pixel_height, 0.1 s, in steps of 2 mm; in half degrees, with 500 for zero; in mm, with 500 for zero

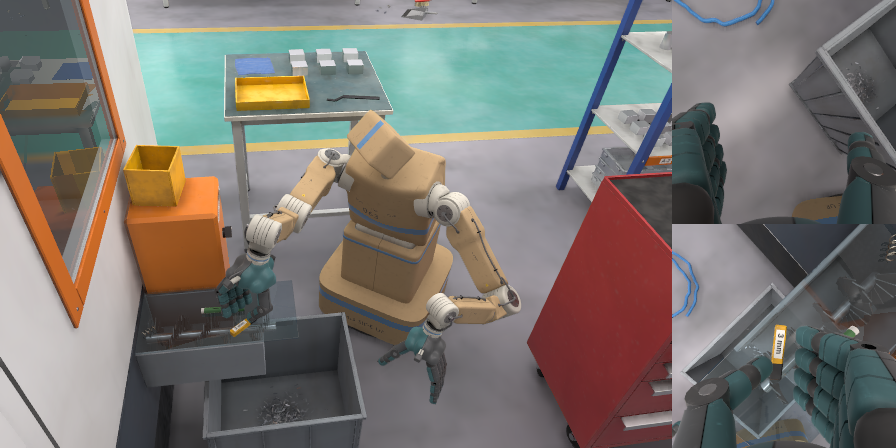R -208 1151 941, -24 96 -16, -80 -10 59, 27, tips 0 -28 181, 43 24 183, 14 24 183, -14 24 183, -43 24 183. L 295 1441 932, -24 95 -22, -88 -12 47, 156, tips 0 97 180, 43 -93 183, 14 -93 183, -14 -93 183, -43 -93 183. Camera 1884, 3 66 75, 100 -4 0

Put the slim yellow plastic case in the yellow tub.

R244307366499504495508t500496500i500504500m500504500r500504500l500504500 L410373221
